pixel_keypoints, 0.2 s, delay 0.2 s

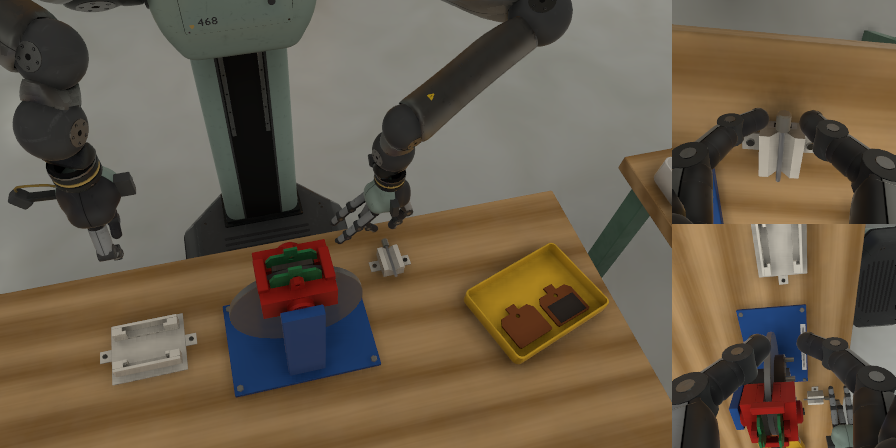R -321 23 853, 0 57 82, -22 -80 56, 18, tips 0 -19 145, 23 101 131, 0 17 147, -23 103 129. L 100 1 1244, -1 57 82, 97 -18 14, 22, tips 0 21 145, 23 -102 129, 0 -19 146, -23 -101 131. Base. Camera 1078, 1 -57 -82

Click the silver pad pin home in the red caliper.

R251446500t500499500i500502498m500500500r500500500 L553458501558507501536513500t500501500i500500500m500499500r500498498
